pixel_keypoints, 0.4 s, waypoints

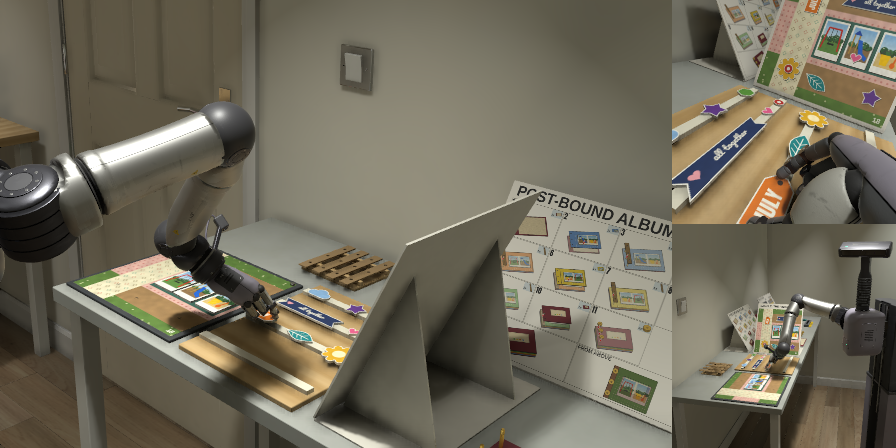R -127 150 1496, 36 63 69, 74 26 -62, 26, tips 13 12 105, 13 65 106, 5 37 56, -8 34 51. Base. Camera 1509, 3 -94 -35

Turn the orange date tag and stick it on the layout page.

R397561498421617495433625502t500505499i500495499m500500500r500501498 B500500500
